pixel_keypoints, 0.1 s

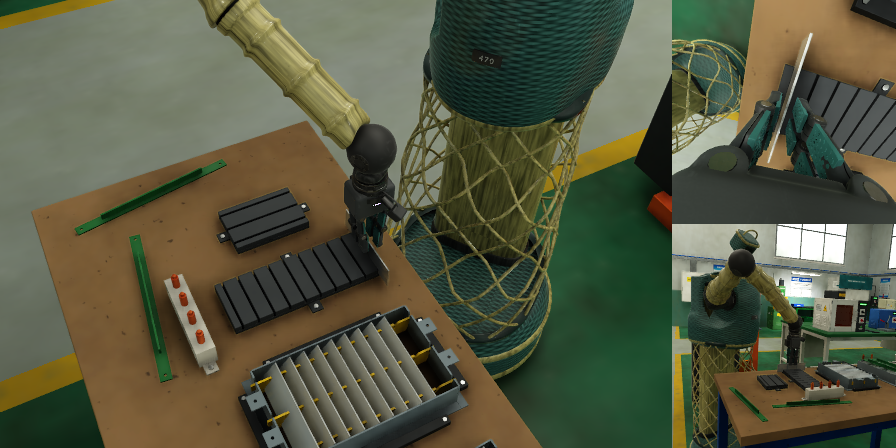R 61 22 1434, 0 65 76, -89 34 -29, 18. Base. Camera 1166, 0 -65 -76

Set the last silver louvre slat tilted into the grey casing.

R532453500534512498525518502 B500500500
